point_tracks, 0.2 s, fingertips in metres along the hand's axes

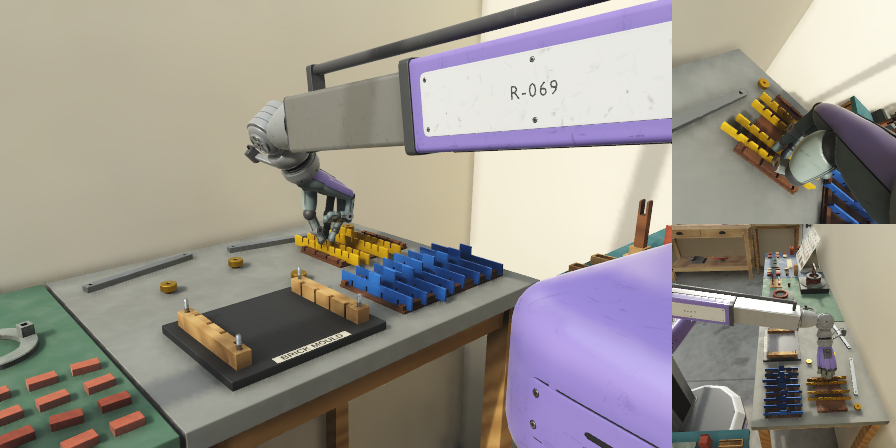R -19 20 1031, 2 96 27, 75 -19 64, 2, tips 15 39 122, 24 56 121, 6 56 123, -9 32 79, -18 32 70. Base. Camera 337, -1 -96 -27
0: (322.8, 167.6, 0.998)
1: (319.6, 235.3, 1.024)
2: (328.9, 232.8, 1.038)
3 thumb: (0.015, 0.039, 0.122)
4 index: (0.024, 0.056, 0.121)
5 middle: (0.006, 0.056, 0.123)
6 ring: (-0.009, 0.032, 0.079)
7 little: (-0.018, 0.032, 0.070)
base: (0.000, 0.000, 0.000)

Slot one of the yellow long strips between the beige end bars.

0: (323.2, 176.2, 1.003)
1: (320.4, 243.2, 1.029)
2: (328.8, 240.8, 1.042)
3 thumb: (0.015, 0.043, 0.122)
4 index: (0.024, 0.057, 0.121)
5 middle: (0.006, 0.052, 0.123)
6 ring: (-0.009, 0.031, 0.077)
7 little: (-0.018, 0.033, 0.071)
